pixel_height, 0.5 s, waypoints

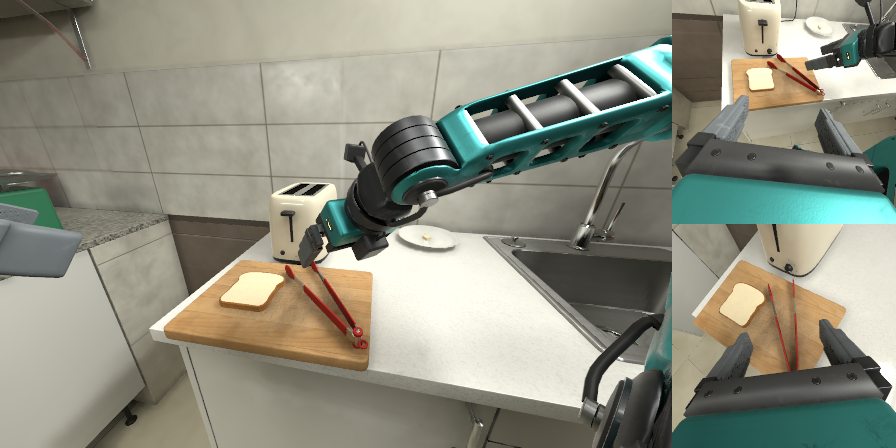R -3 168 335, -34 72 60, 87 0 50, 94. L -221 62 146, 40 56 73, 88 0 -48, 94. Camera 327, 0 35 94, 100 0 0

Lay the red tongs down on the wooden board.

done
